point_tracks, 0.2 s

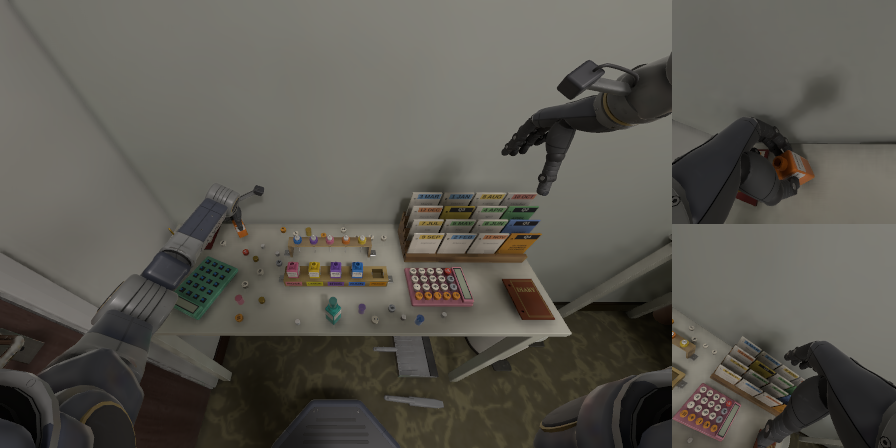R 342 -102 441, 0 67 74, 0 -74 67, 96, tips 15 -12 123, 21 106 124, 4 106 125, -13 107 122, -28 104 102. L -344 -4 857, 0 67 75, 55 62 -56, 30, tips 15 -22 124, 24 -67 125, 6 -68 125, -10 -40 66, -21 -39 59. Base. Head 0 48. Camera 694, 0 -67 -74
0: (572.7, 96.1, 0.351)
1: (542.7, 187.0, 0.402)
2: (509.1, 148.9, 0.479)
3: (0.015, -0.012, 0.123)
4: (0.021, 0.106, 0.124)
5: (0.004, 0.106, 0.125)
6: (-0.013, 0.107, 0.122)
7: (-0.028, 0.104, 0.102)
10: (225.5, 196.4, 0.767)
11: (239.4, 226.5, 0.843)
12: (234.7, 217.6, 0.871)
13: (0.015, -0.022, 0.124)
14: (0.024, -0.067, 0.125)
15: (0.006, -0.068, 0.125)
16: (-0.010, -0.040, 0.066)
17: (-0.021, -0.039, 0.059)
base: (0.000, 0.000, 0.000)
head: (0.001, 0.837)

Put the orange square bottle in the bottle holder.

0: (572.4, 96.2, 0.352)
1: (542.5, 186.9, 0.402)
2: (509.0, 148.9, 0.480)
10: (225.5, 196.3, 0.767)
11: (238.7, 224.9, 0.847)
12: (235.4, 218.9, 0.866)
13: (0.015, -0.021, 0.124)
14: (0.024, -0.068, 0.125)
15: (0.006, -0.063, 0.125)
17: (-0.021, -0.039, 0.058)
head: (-0.001, 0.837)
